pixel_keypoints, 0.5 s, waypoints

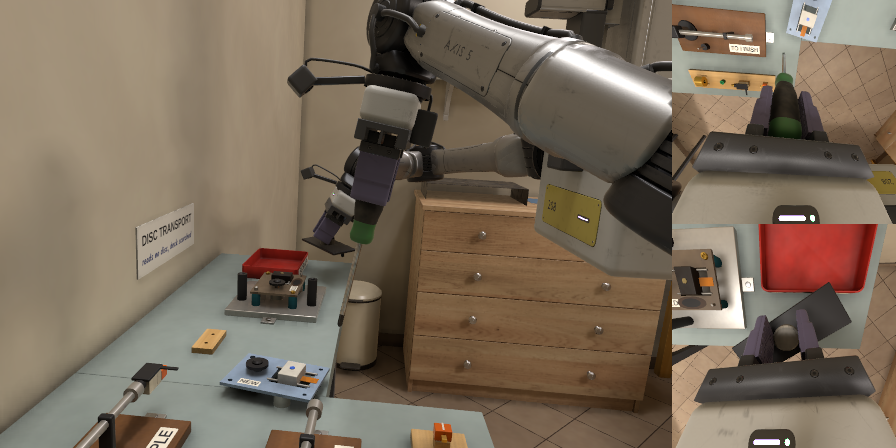R -29 21 1116, -54 83 15, -7 -23 97, 31. L 40 -38 550, -22 95 20, 19 -16 97, 29. Base. Camera 350, 5 -98 -20

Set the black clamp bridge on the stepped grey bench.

R523476540491536569493532541 L563280500537445475535448526 B500500500
